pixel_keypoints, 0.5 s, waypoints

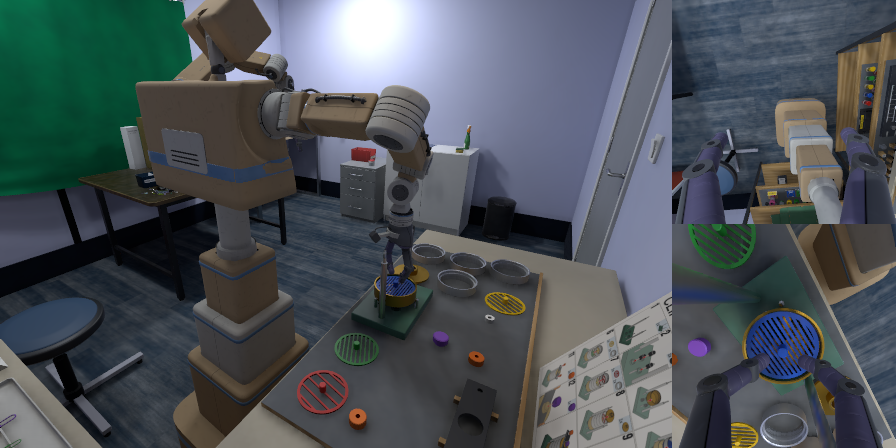R 162 132 899, 0 92 39, -39 -36 85, 32, tips 0 -25 146, 0 24 147. L -204 -320 1386, 0 92 38, 81 23 -55, 126, tips 0 75 146, 0 -74 147. Base. Camera 590, 0 -92 -38

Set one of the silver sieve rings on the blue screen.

R577475531591554485559520570t500452500i500548500 L448337500463386500437380500 B500500500
